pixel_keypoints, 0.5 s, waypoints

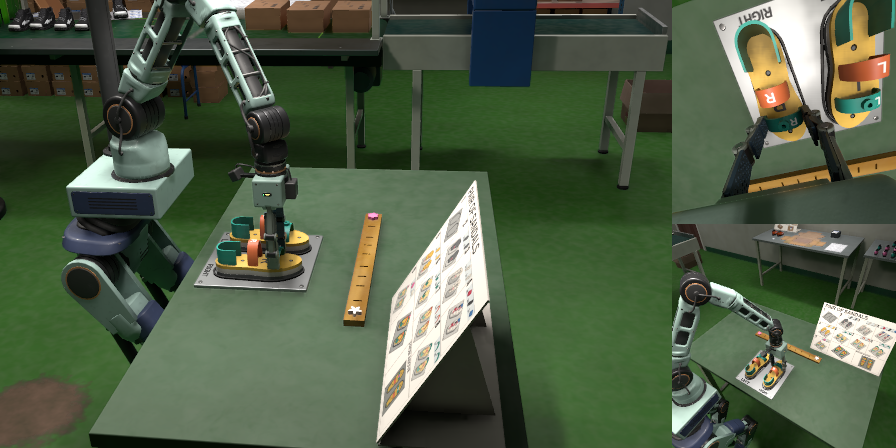R -126 59 1587, 3 90 43, 12 -43 89, 59. Base. Camera 1616, -3 -90 -43

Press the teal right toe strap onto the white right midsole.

R436460498437549501444527496 B500500500
